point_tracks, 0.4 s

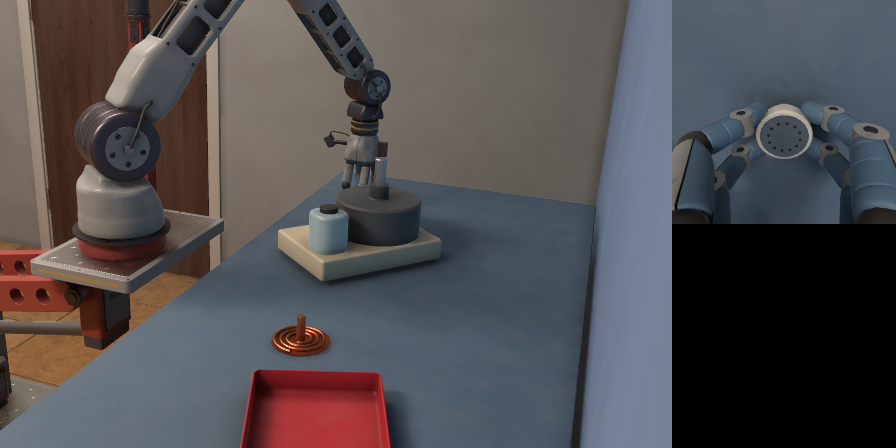R 54 -55 1684, -5 94 34, 34 -31 89, 27, tips 19 -21 145, 18 22 146, -18 23 146, -18 -22 146. Camera 551, 4 -94 -34
0: (362.5, 145.3, 1.643)
1: (355.9, 201.3, 1.663)
2: (362.5, 195.3, 1.705)
3: (0.019, -0.021, 0.145)
4: (0.018, 0.022, 0.146)
5: (-0.018, 0.023, 0.146)
6: (-0.018, -0.022, 0.146)

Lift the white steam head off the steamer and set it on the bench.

0: (362.5, 145.2, 1.643)
1: (355.8, 201.3, 1.661)
2: (362.7, 195.1, 1.706)
3: (0.019, -0.022, 0.145)
4: (0.018, 0.023, 0.147)
5: (-0.018, 0.024, 0.147)
6: (-0.018, -0.023, 0.147)
